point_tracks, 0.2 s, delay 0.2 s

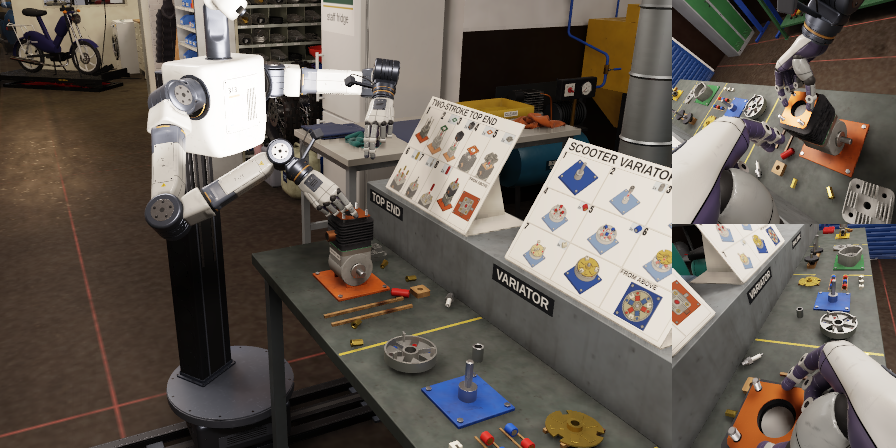R 32 -37 1675, 61 58 53, 41 34 -85, 37, tips 15 10 125, 15 80 126, 6 45 63, -10 43 56, -22 42 51. L 104 -209 1812, 1 93 37, 22 -36 91, 96, tips 15 12 123, 23 -106 124, 6 -106 125, -10 -40 66, -22 -39 60. Base. Camera 787, -1 -93 -36
0: (318.1, 179.5, 1.612)
1: (342.9, 204.9, 1.700)
2: (352.3, 212.2, 1.651)
3: (0.015, 0.010, 0.125)
4: (0.015, 0.080, 0.126)
5: (0.006, 0.045, 0.063)
6: (-0.010, 0.043, 0.056)
7: (-0.022, 0.042, 0.051)
10: (373.2, 104.4, 1.768)
11: (376.0, 142.4, 1.864)
12: (368.8, 153.0, 1.759)
13: (0.015, 0.012, 0.123)
14: (0.023, -0.106, 0.124)
15: (0.006, -0.106, 0.125)
16: (-0.010, -0.040, 0.066)
17: (-0.022, -0.039, 0.060)
base: (0.000, 0.000, 0.000)

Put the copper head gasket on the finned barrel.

0: (319.1, 180.3, 1.614)
1: (344.2, 207.3, 1.695)
2: (351.2, 212.7, 1.660)
3: (0.017, 0.036, 0.120)
4: (0.017, 0.056, 0.121)
6: (-0.010, 0.044, 0.055)
7: (-0.021, 0.042, 0.051)
17: (-0.021, -0.039, 0.060)
